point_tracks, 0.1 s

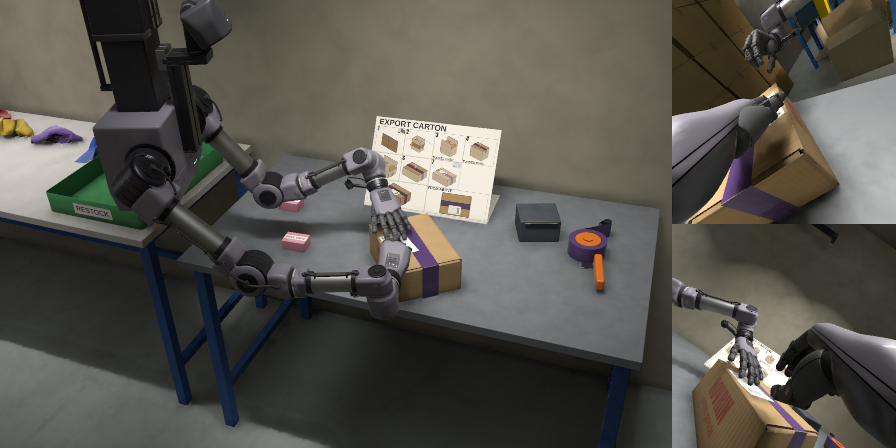R 153 79 1914, 24 0 97, 8 -100 -2, 20, tips 15 29 125, 22 64 125, 5 64 125, -11 40 66, -27 38 59. L 143 34 2145, 12 92 36, -25 -32 91, 26, tips 56 -104 75, 30 -140 100, 5 -150 106, -20 -142 101, -44 -122 85. Base. Camera 2043, -7 -84 -54
0: (384.5, 254.8, 1.798)
1: (391.9, 260.3, 1.914)
2: (393.1, 245.2, 1.913)
3: (0.015, 0.029, 0.125)
4: (0.022, 0.064, 0.125)
5: (0.005, 0.064, 0.125)
6: (-0.011, 0.040, 0.066)
7: (-0.027, 0.038, 0.059)
10: (378.6, 196.8, 2.102)
11: (380.4, 231.9, 2.166)
12: (385.2, 237.2, 2.124)
13: (0.056, -0.104, 0.075)
14: (0.030, -0.140, 0.100)
15: (0.005, -0.150, 0.106)
16: (-0.020, -0.142, 0.101)
17: (-0.044, -0.122, 0.085)
base: (0.000, 0.000, 0.000)

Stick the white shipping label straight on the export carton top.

0: (384.4, 254.6, 1.795)
1: (391.7, 260.0, 1.912)
2: (392.9, 244.9, 1.911)
3: (0.015, 0.030, 0.125)
4: (0.022, 0.064, 0.126)
10: (380.7, 195.2, 2.078)
11: (382.0, 230.3, 2.144)
12: (386.6, 235.6, 2.105)
14: (0.030, -0.142, 0.099)
15: (0.005, -0.142, 0.113)
16: (-0.020, -0.144, 0.099)
